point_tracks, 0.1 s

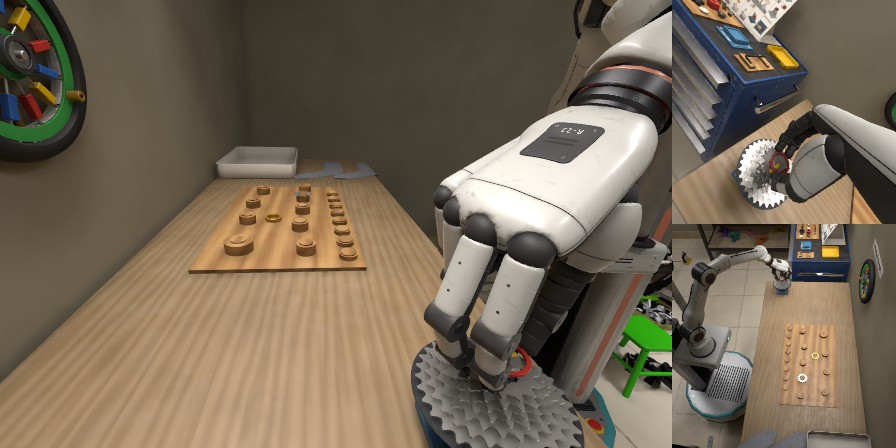R 142 103 254, -4 91 40, -90 14 -41, 37, tips 22 36 177, 34 94 178, 9 94 178, -14 61 79, -31 59 72. Base. Camera 319, 3 -92 -39
0: (551.6, 213.3, 0.205)
1: (525.4, 335.4, 0.265)
2: (480.4, 356.3, 0.242)
3: (0.022, 0.036, 0.177)
4: (0.034, 0.094, 0.178)
5: (0.009, 0.094, 0.178)
6: (-0.014, 0.061, 0.079)
7: (-0.031, 0.059, 0.072)
base: (0.000, 0.000, 0.000)

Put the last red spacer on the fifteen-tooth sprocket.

0: (551.6, 213.2, 0.205)
1: (526.5, 334.8, 0.266)
2: (478.9, 356.9, 0.241)
3: (0.022, 0.036, 0.176)
4: (0.034, 0.097, 0.178)
5: (0.009, 0.097, 0.178)
6: (-0.015, 0.060, 0.080)
